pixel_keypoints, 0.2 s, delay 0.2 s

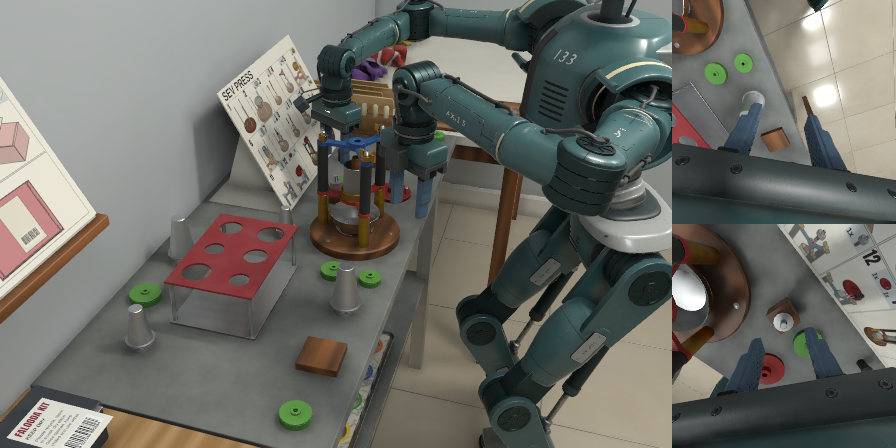R 0 -154 1600, -1 85 52, -68 -39 62, 47. L 121 -34 1209, -1 85 53, 62 42 -67, 50. Base. Camera 828, 1 -85 -53

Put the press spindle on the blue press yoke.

R499329506509412505489398505 L576369500
